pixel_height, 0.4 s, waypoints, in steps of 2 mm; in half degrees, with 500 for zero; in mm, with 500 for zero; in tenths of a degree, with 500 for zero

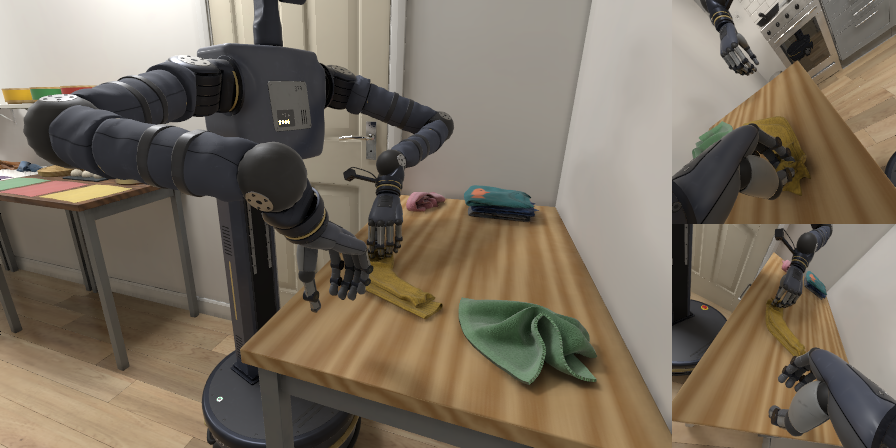R -19 274 482, -1 100 0, 60 0 80, 34, tips 15 22 124, 21 71 125, 4 72 125, -13 72 122, -28 74 109. L 91 347 809, -2 100 -7, 23 7 97, 0, tips 17 -43 122, 25 -57 126, 4 -54 124, -12 -51 122, -28 -52 109. Base. Camera 1172, -1 32 95, 100 2 0

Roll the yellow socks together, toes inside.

R326294449499499499501t500500500i500500500m500500500r500500500l500500500 L383248412500508500500t502475487i495519492m501506497r500500500l500499500 B500500499
